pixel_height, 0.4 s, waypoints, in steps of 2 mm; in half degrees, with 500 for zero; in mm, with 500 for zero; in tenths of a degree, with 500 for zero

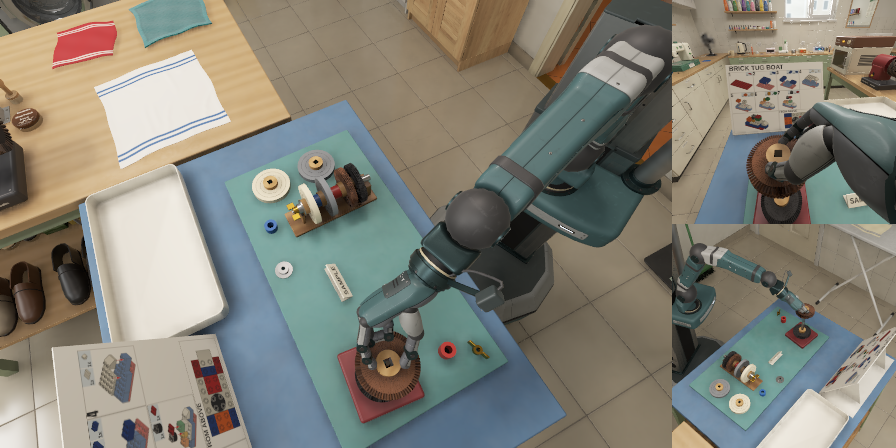R 48 556 66, 1 75 -66, -100 0 -2, 19, tips 15 22 124, 15 67 125, 7 45 62. Base. Camera 1647, -4 89 46, 100 4 0

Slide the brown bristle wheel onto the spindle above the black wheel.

R382365508500500500485t501516496i502484495m500500500 B500500500
